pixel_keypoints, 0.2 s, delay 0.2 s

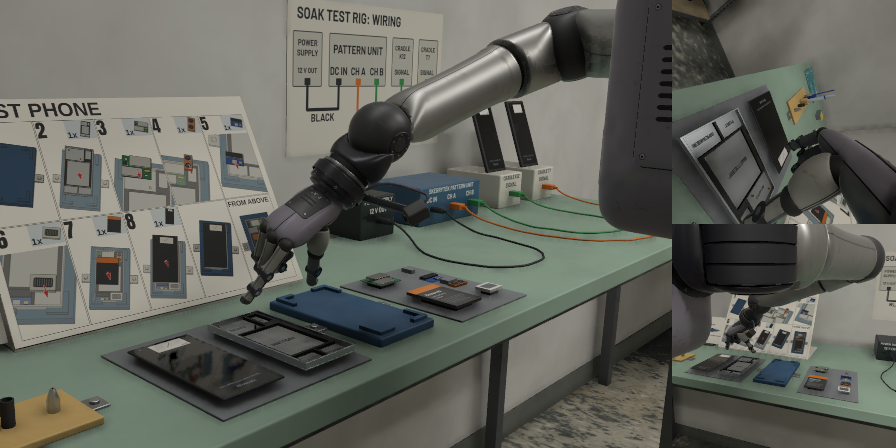R -61 69 813, -30 85 44, -68 13 -72, 60, tips 13 -11 103, 13 88 104, 5 37 63, -9 34 56. Base. Camera 310, 2 -98 -21

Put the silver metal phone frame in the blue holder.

R475520516469644512419667517t500500500i500501500m500500500r500500500 B500500500
